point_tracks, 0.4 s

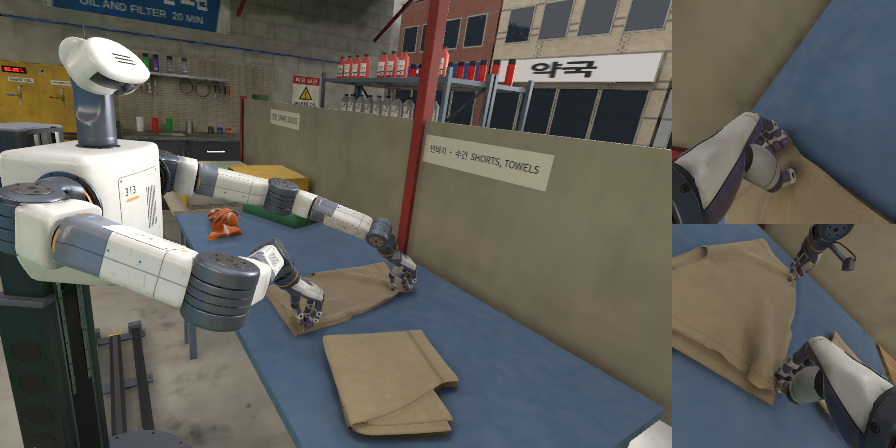R -83 248 1002, -8 95 30, 87 -8 49, 0, tips 14 38 125, 21 51 126, 2 49 126, -13 47 122, -27 49 110. L 210 207 1265, -12 90 42, -95 2 -31, 34, tips 15 -22 124, 20 -71 125, 4 -72 125, -13 -71 122, -28 -73 109. Base. Camera 580, 8 -95 -30
0: (306.1, 276.2, 0.966)
1: (299.8, 318.9, 0.997)
2: (306.8, 317.4, 1.006)
3: (0.014, 0.038, 0.125)
4: (0.021, 0.051, 0.126)
5: (0.002, 0.049, 0.126)
6: (-0.013, 0.047, 0.122)
7: (-0.027, 0.049, 0.110)
10: (406.4, 254.4, 1.214)
11: (391.6, 286.4, 1.257)
12: (406.3, 285.3, 1.274)
13: (0.015, -0.022, 0.124)
14: (0.020, -0.071, 0.125)
15: (0.004, -0.072, 0.125)
16: (-0.013, -0.071, 0.122)
17: (-0.028, -0.073, 0.109)
base: (0.000, 0.000, 0.000)

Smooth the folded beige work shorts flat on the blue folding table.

0: (306.3, 276.3, 0.966)
1: (300.0, 319.0, 0.997)
2: (307.0, 317.5, 1.007)
3: (0.020, 0.078, 0.103)
4: (0.018, 0.027, 0.114)
5: (0.005, 0.037, 0.119)
7: (-0.027, 0.050, 0.110)
10: (405.3, 256.1, 1.211)
11: (392.3, 287.4, 1.259)
12: (403.0, 286.5, 1.271)
13: (0.015, -0.030, 0.125)
14: (0.021, -0.063, 0.125)
15: (0.004, -0.061, 0.126)
16: (-0.013, -0.061, 0.122)
17: (-0.027, -0.065, 0.109)
